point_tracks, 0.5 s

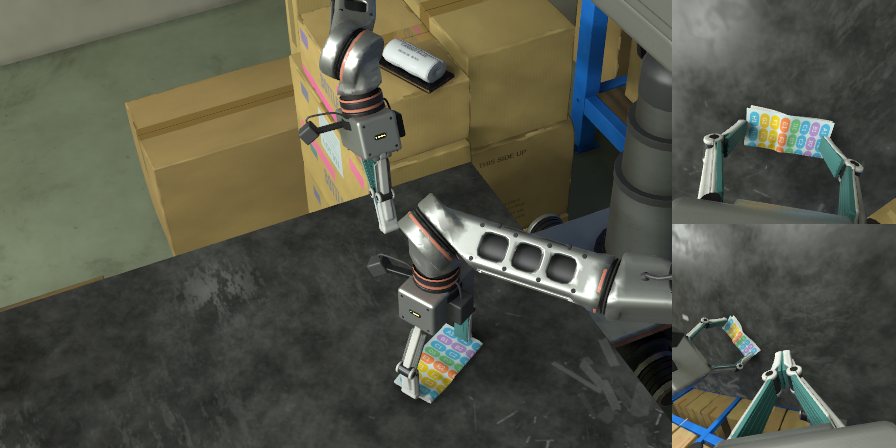R 79 -5 1608, 22 90 38, -34 -29 90, 0. L 147 198 1540, 7 72 69, 63 -57 53, 117. Camera 1227, -8 -72 -69
0: (371.0, 146.5, 1.563)
1: (389.6, 221.8, 1.599)
2: (384.6, 218.0, 1.617)
10: (435.7, 304.6, 1.457)
11: (463.3, 330.3, 1.576)
12: (408.4, 390.5, 1.503)

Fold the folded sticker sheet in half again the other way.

0: (370.9, 146.3, 1.563)
1: (389.4, 221.7, 1.599)
2: (384.3, 217.8, 1.618)
10: (442.7, 287.6, 1.427)
11: (462.5, 324.5, 1.534)
12: (423.3, 367.0, 1.483)
